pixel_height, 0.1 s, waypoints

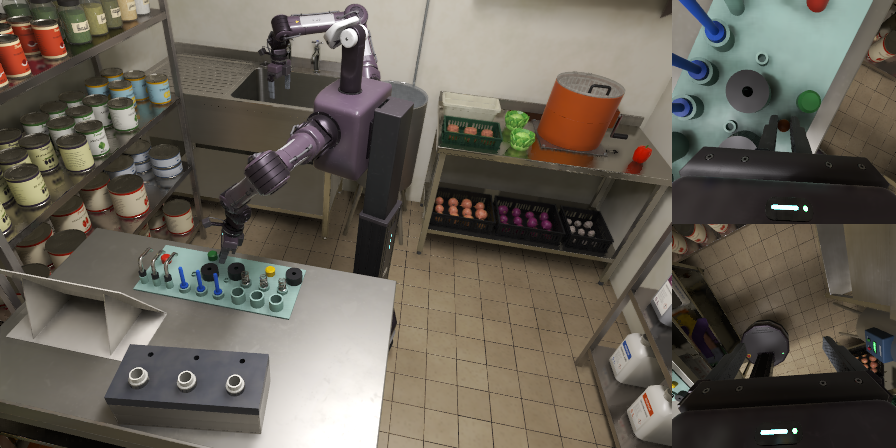R -196 755 1812, 0 100 0, 45 0 89, 110. L -331 1069 1106, -33 94 -6, -18 0 98, 17. Base. Camera 1109, 4 63 78, 100 -6 0

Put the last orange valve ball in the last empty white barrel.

R279090354500500500500 L221249074500499500495 B500500500
